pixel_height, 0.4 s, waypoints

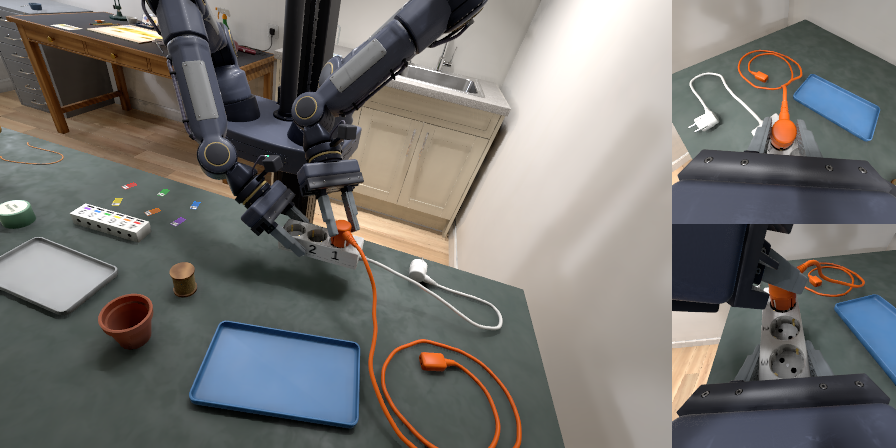R 8 423 481, 80 54 -26, -30 -1 -95, 55. L 73 357 455, 36 62 -70, -89 0 -46, 34. Camera 500, 10 61 79, 99 -16 0

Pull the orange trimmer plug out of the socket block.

R304240074501500501490 L344225144499499501467
